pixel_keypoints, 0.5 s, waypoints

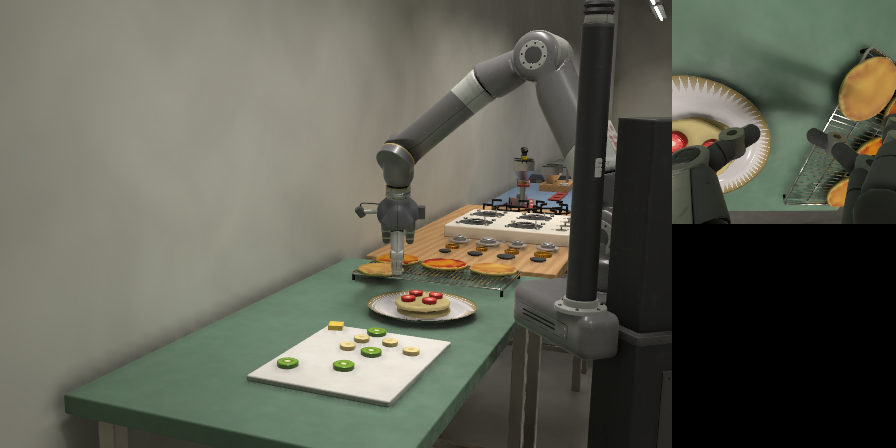R 151 97 1929, 2 93 37, 9 -37 92, 60, tips 0 -43 167, 30 125 157, 0 40 169, -30 124 157. Base. Camera 510, 1 -99 -17

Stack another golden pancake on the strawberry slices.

R532489566532559575542537565t500500500i500500500m500500500r500501500 B500500500
